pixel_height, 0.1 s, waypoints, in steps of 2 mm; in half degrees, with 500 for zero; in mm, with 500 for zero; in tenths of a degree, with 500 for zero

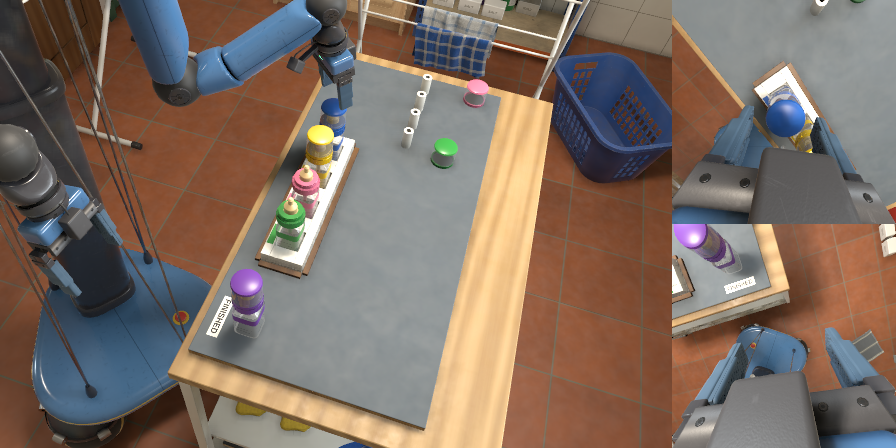R -320 841 539, 30 95 -13, -41 0 -91, 94. L 67 888 1024, 16 98 8, 47 0 -88, 70. Base. Camera 1950, 6 80 60, 100 -7 0

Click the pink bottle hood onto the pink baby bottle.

R091260555500500500500 L336090531500500500500 B477523486
